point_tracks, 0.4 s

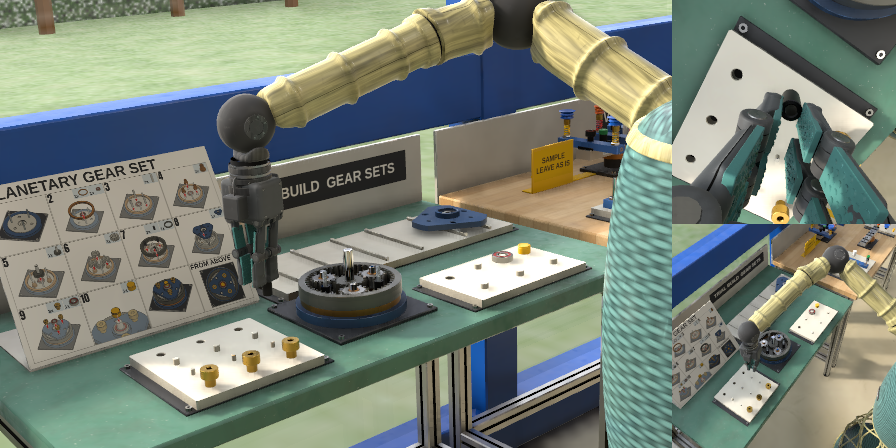R -120 73 1504, 5 96 28, 80 13 -58, 15. Camera 615, -6 -96 -28
0: (251.1, 194.8, 1.470)
1: (248.7, 268.3, 1.514)
2: (265.7, 271.8, 1.494)

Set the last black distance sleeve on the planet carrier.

0: (286.5, 173.7, 1.529)
1: (283.8, 246.0, 1.567)
2: (300.0, 246.9, 1.558)
